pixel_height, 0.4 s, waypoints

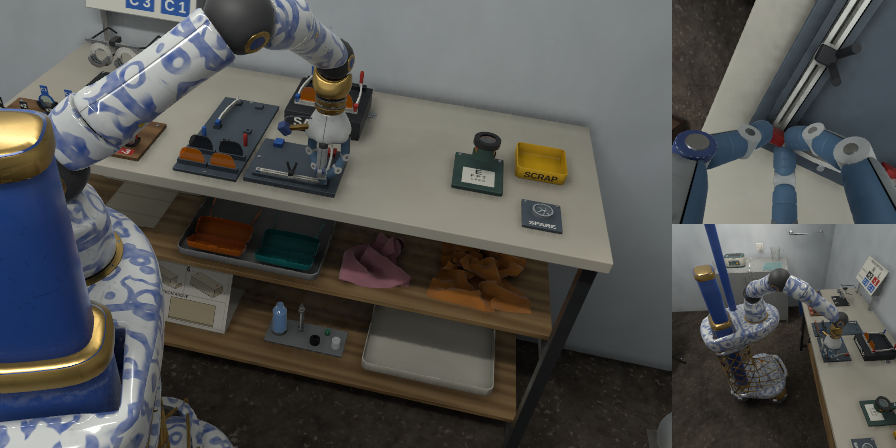R 33 762 1092, 0 100 -4, 22 4 98, 7, tips 0 -18 146, 7 5 145, -6 4 145. Base. Camera 798, 5 63 77, 100 -7 0

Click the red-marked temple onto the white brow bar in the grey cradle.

R323179021501500500531t500533478i464479462m535479462 B500500500
